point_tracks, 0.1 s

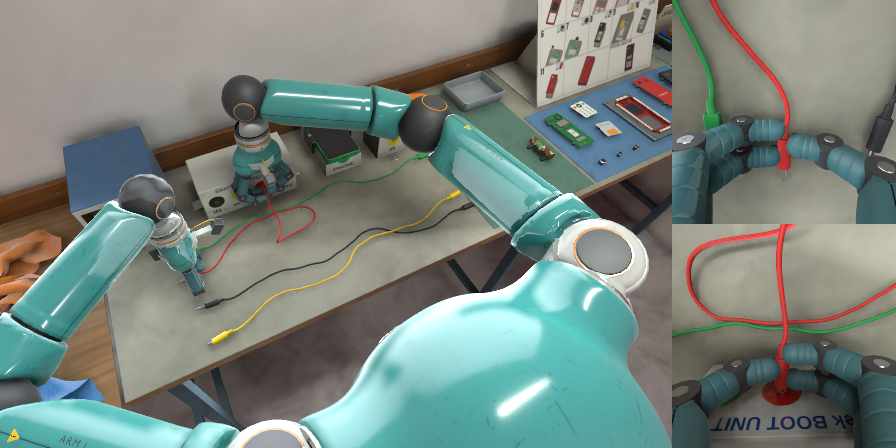R -144 -56 815, 0 60 80, -88 38 -29, 2, tips 0 -12 128, 12 7 129, -12 8 130. L -263 99 753, 1 57 82, 45 73 -51, 2, tips 0 11 128, 12 -7 130, -12 -9 130. Base. Camera 1531, 0 -58 -82
0: (255.4, 152.0, 0.719)
1: (269.6, 193.6, 0.818)
2: (259.6, 197.5, 0.812)
3: (0.000, -0.012, 0.128)
4: (0.012, 0.007, 0.129)
5: (-0.012, 0.008, 0.130)
10: (174.3, 241.7, 0.654)
11: (197.7, 280.0, 0.747)
12: (194.5, 270.8, 0.758)
13: (0.000, 0.011, 0.128)
14: (0.012, -0.007, 0.130)
15: (-0.012, -0.009, 0.130)
base: (0.000, 0.000, 0.000)

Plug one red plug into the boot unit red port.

0: (254.3, 148.5, 0.724)
1: (267.9, 190.3, 0.823)
2: (258.9, 193.7, 0.817)
3: (0.000, 0.006, 0.116)
4: (0.012, -0.007, 0.121)
5: (-0.012, -0.007, 0.121)
10: (174.4, 241.9, 0.656)
11: (197.6, 279.9, 0.749)
12: (194.7, 271.4, 0.760)
13: (0.000, -0.006, 0.116)
14: (0.012, 0.007, 0.120)
15: (-0.012, 0.006, 0.120)
